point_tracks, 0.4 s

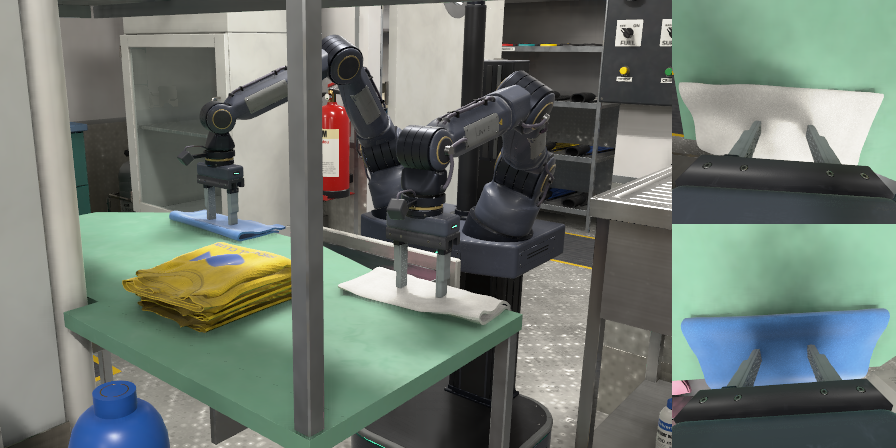R -258 -17 1565, 0 97 25, -74 -17 65, 66. L 138 98 1125, 1 97 26, -78 -15 60, 64. Base. Camera 1267, 0 -97 -26
0: (218.7, 163.3, 1.535)
1: (233.2, 218.8, 1.537)
2: (209.1, 212.7, 1.593)
10: (421.9, 211.8, 1.094)
11: (398.3, 278.2, 1.150)
12: (442.8, 288.9, 1.100)
base: (0.000, 0.000, 0.000)

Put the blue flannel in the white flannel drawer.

0: (218.8, 164.8, 1.536)
1: (233.2, 220.3, 1.538)
2: (209.2, 214.1, 1.594)
10: (422.0, 214.3, 1.095)
11: (398.4, 280.4, 1.151)
12: (442.8, 291.2, 1.100)
